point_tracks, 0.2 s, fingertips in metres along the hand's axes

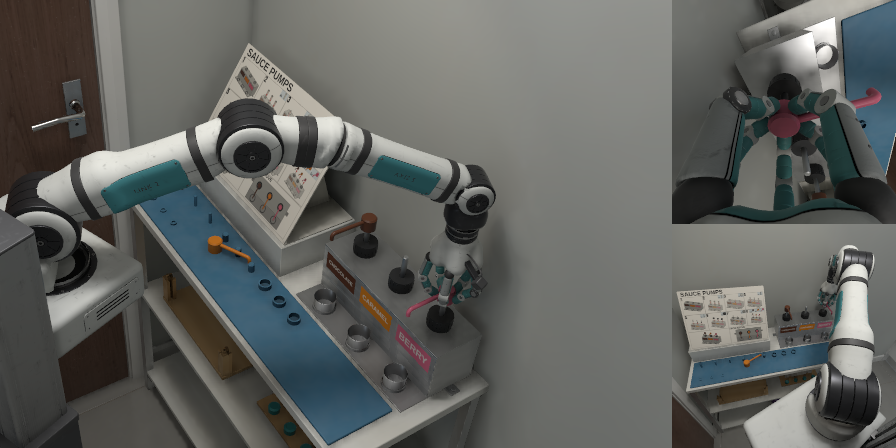R 215 132 1612, -8 76 64, -79 -44 42, 26, tips 0 -21 145, 20 -6 145, 12 17 145, -13 18 145, -21 -7 145. Base. Camera 1330, 9 -76 -64
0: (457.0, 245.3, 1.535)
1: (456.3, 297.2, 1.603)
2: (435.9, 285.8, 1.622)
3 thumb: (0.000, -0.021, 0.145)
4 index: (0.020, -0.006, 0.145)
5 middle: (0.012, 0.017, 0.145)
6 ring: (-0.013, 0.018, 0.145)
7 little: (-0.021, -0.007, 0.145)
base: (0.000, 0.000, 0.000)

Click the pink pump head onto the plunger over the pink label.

0: (455.6, 249.8, 1.542)
1: (451.2, 299.5, 1.613)
2: (437.5, 291.7, 1.626)
3 thumb: (0.000, 0.007, 0.125)
4 index: (-0.018, 0.006, 0.113)
5 middle: (-0.011, -0.016, 0.113)
6 ring: (0.011, -0.015, 0.112)
7 little: (0.018, 0.005, 0.112)
